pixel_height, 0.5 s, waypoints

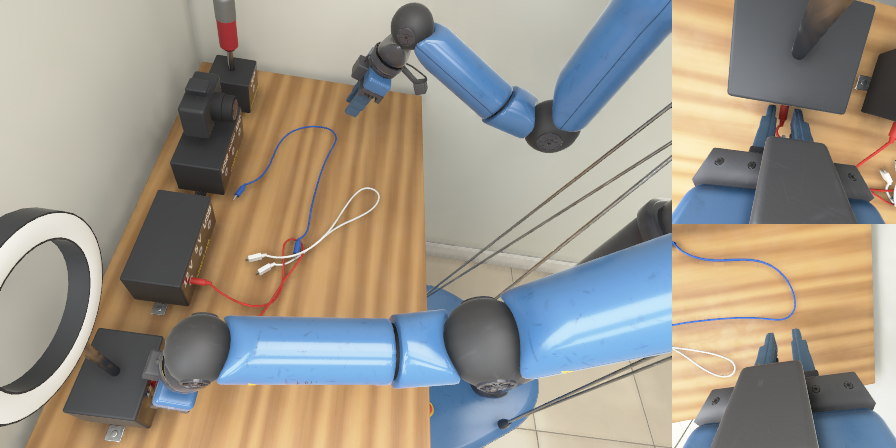R 106 609 720, -33 94 13, 10 -10 99, 23. L -175 681 143, -34 94 3, 10 0 100, 24. Base. Camera 731, 9 83 55, 99 -11 0

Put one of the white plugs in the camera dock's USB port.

R339112112499483499500 L184360092500496499500 B500500500
